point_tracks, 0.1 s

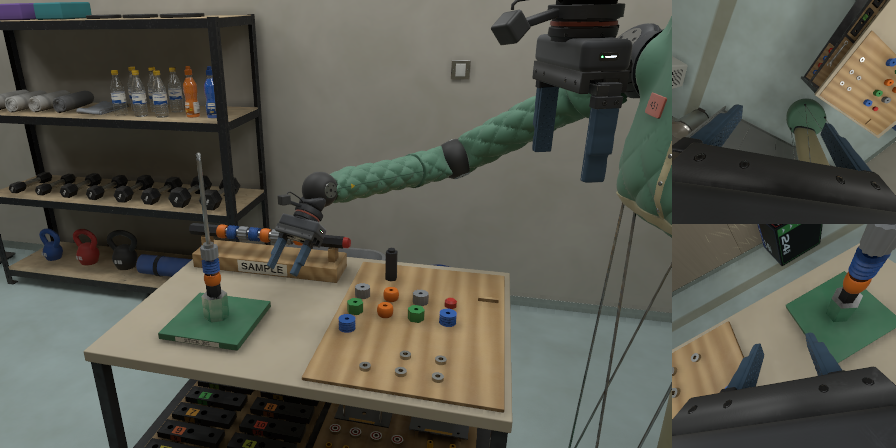R -122 99 1304, -40 88 -27, -81 -21 54, 59. L 248 -75 604, 2 93 37, -7 -37 93, 110. Base. Camera 1503, -2 -93 -37
0: (303.9, 220.6, 1.336)
1: (295.8, 270.0, 1.282)
2: (269.8, 261.5, 1.325)
10: (580.5, 36.4, 0.559)
11: (540.0, 139.3, 0.664)
12: (595.2, 170.3, 0.544)
base: (0.000, 0.000, 0.000)

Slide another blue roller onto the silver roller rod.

0: (323.1, 232.5, 1.332)
1: (316.0, 282.6, 1.279)
2: (289.2, 273.8, 1.322)
10: (580.3, 36.4, 0.559)
11: (539.9, 139.3, 0.664)
12: (595.1, 170.3, 0.544)
